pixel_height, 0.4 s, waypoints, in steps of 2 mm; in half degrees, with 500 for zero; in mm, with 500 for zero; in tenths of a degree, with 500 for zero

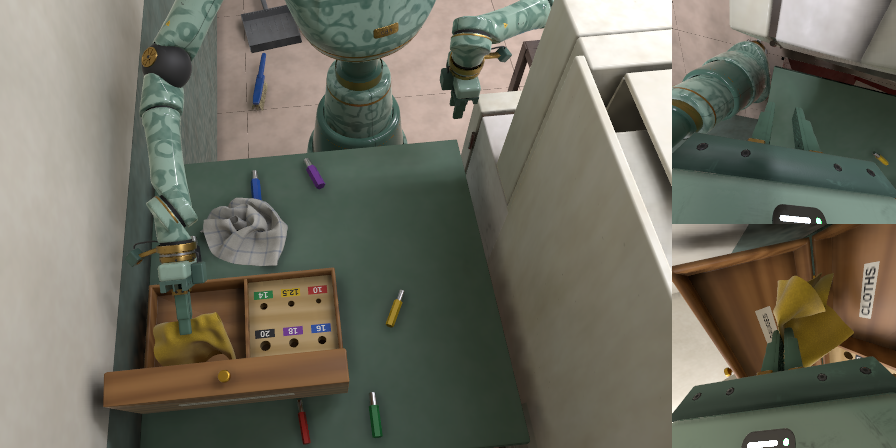R -292 1051 393, 9 55 -83, -4 83 55, 4. L 243 1066 905, 1 100 1, 9 1 -100, 26. Base. Camera 2086, -2 87 50, 100 2 0

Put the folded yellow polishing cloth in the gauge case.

R191338493507501500501 L456106510 B500500500
